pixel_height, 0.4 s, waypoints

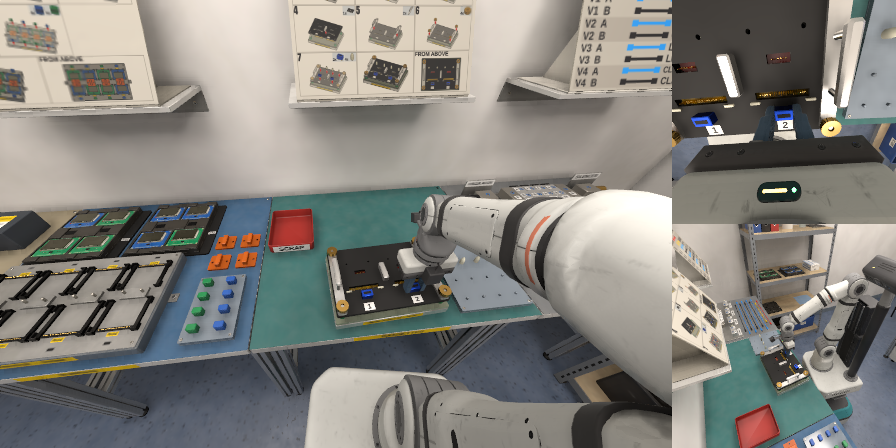R 188 476 292, 0 100 0, 99 0 15, 25. Base. Camera 548, 0 68 73, 100 0 0

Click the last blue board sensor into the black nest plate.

R413285072500500500515 B500500500
